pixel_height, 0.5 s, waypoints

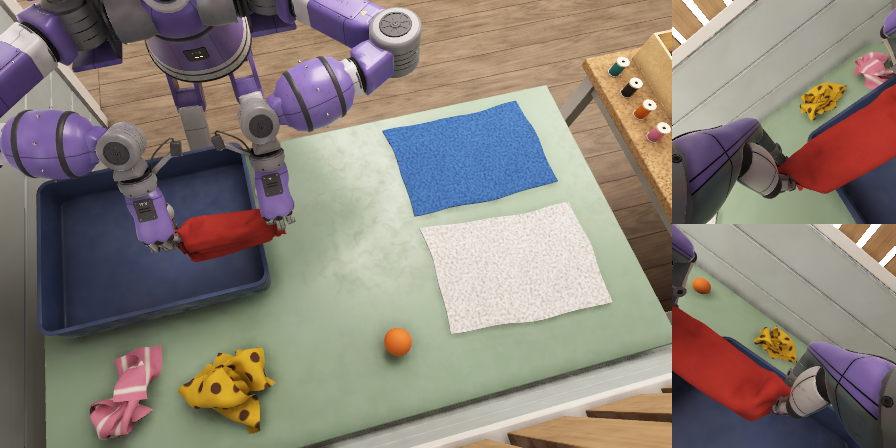R -324 864 311, 0 100 0, 25 0 -97, 0, tips 16 37 126, 21 50 126, 7 48 126, -13 47 121. L -123 863 357, 0 100 0, -24 0 97, 0, tips 16 -37 125, 22 -51 126, 5 -51 126, -12 -47 121. Base. Camera 1040, 1 93 37, 100 -1 0

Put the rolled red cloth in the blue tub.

R175237177t503537482i497479490m497490494r500500500 L274216177t503465483i497521490m500510494r500500500 B501489500
